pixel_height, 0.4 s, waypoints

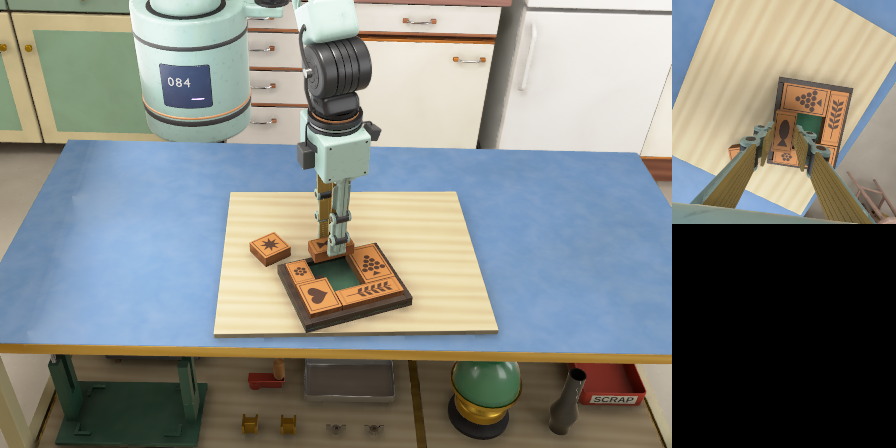R 16 824 1011, 0 100 1, 38 1 -93, 37. Camera 924, 2 62 79, 100 -3 0

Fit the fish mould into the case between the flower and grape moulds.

R329240092498502500491
